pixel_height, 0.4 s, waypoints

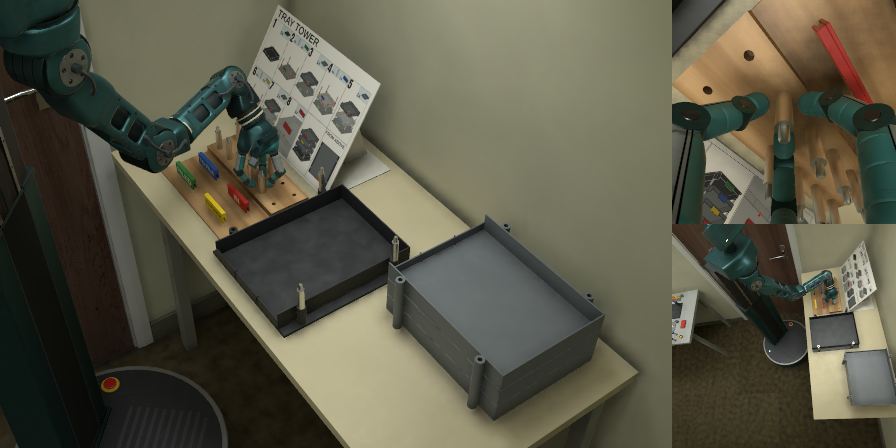R -171 1299 1534, 0 100 0, -84 0 54, 28, tips 0 -22 152, 19 11 152, -19 11 152. Base. Camera 1363, 0 68 73, 100 0 0

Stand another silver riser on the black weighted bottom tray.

R260177064500500500489t500506500i495497500m505496500 B500500500
